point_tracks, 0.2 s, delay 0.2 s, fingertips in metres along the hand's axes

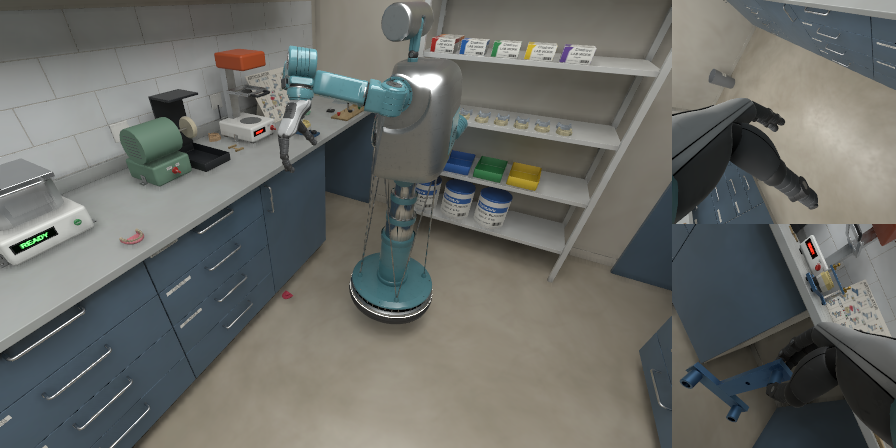R 249 -457 1884, -10 62 78, -98 -19 2, 24, tips 14 26 124, 24 65 125, 6 66 125. L -93 -188 879, 29 68 67, 52 -70 49, 96, tips 15 12 123, 23 -106 124, 6 -106 125. Base. Camera 1580, 1 -81 -58
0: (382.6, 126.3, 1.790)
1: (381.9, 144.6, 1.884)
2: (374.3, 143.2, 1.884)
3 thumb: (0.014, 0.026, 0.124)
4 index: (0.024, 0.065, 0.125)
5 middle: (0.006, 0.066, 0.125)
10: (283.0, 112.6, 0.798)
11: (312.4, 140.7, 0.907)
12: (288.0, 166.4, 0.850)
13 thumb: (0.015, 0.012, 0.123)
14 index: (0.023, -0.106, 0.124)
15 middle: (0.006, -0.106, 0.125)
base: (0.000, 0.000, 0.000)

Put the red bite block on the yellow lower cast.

0: (382.6, 126.2, 1.790)
1: (380.5, 144.3, 1.884)
2: (375.6, 143.4, 1.884)
3 thumb: (0.016, 0.054, 0.114)
4 index: (0.021, 0.050, 0.120)
5 middle: (0.006, 0.051, 0.118)
10: (282.9, 112.6, 0.798)
11: (312.3, 140.7, 0.907)
12: (287.9, 166.4, 0.850)
base: (0.013, -0.012, -0.109)
